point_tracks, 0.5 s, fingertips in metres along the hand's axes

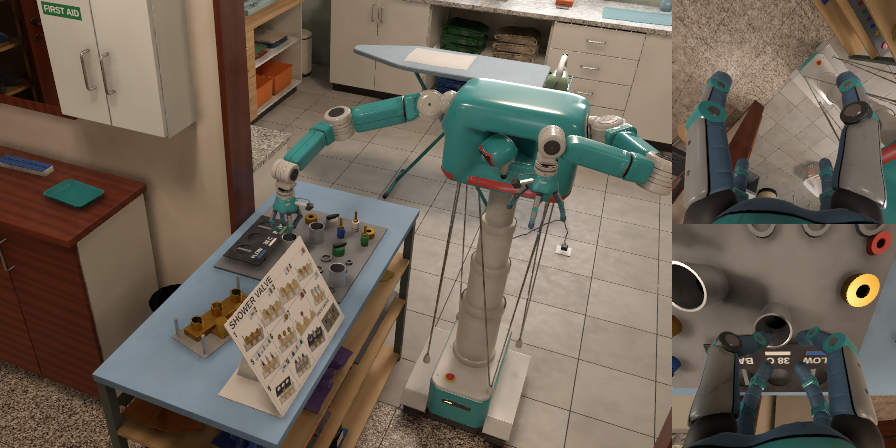R -168 11 2199, -3 83 56, -93 18 -32, 39, tips 0 -26 123, 26 0 123, 0 26 123, -26 0 123. L 552 -34 1806, -2 83 55, -91 -24 33, 126, tips 0 73 123, 73 0 123, 0 -73 123, -73 0 123. Base. Camera 1348, 2 -83 -55
0: (284.6, 195.7, 2.132)
1: (293.3, 224.5, 2.209)
2: (276.6, 227.8, 2.190)
3 thumb: (0.000, -0.026, 0.123)
4 index: (0.026, 0.000, 0.123)
5 middle: (0.000, 0.026, 0.123)
6 ring: (-0.026, 0.000, 0.123)
10: (543.6, 172.6, 1.740)
11: (508.6, 204.5, 1.830)
12: (562.3, 216.9, 1.782)
13 thumb: (0.000, 0.073, 0.123)
14 index: (0.073, 0.000, 0.123)
15 middle: (0.000, -0.073, 0.123)
16 ring: (-0.073, 0.000, 0.123)
base: (0.000, 0.000, 0.000)

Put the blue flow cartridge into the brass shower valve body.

0: (318.4, 186.4, 2.186)
1: (325.5, 214.8, 2.263)
2: (309.6, 218.3, 2.241)
5 middle: (0.000, 0.027, 0.123)
6 ring: (-0.027, 0.000, 0.123)
10: (543.7, 172.3, 1.740)
11: (508.7, 204.2, 1.831)
12: (562.3, 216.6, 1.783)
